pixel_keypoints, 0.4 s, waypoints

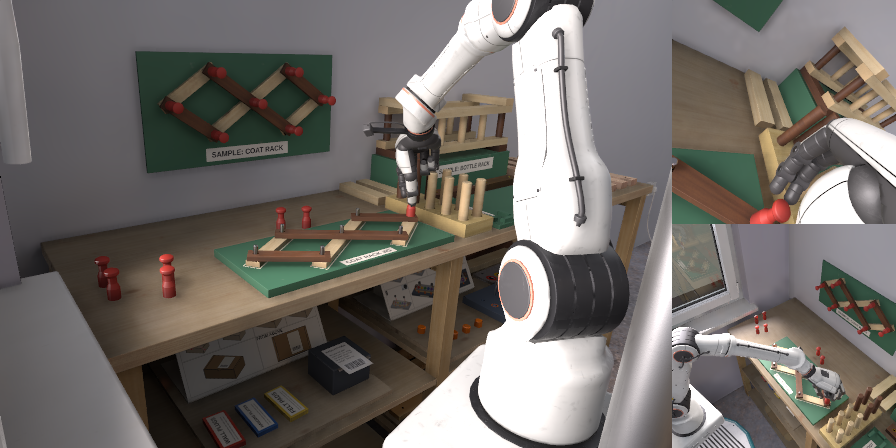R 186 -75 1257, 11 90 41, 4 -42 91, 34, tips 21 39 176, 34 94 178, 9 94 178, -14 58 86, -31 56 80. Base. Camera 444, 3 -94 -34

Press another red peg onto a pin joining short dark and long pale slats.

R542363489545439493543429488t500499500m500500500r500498506l501500504 B500500500
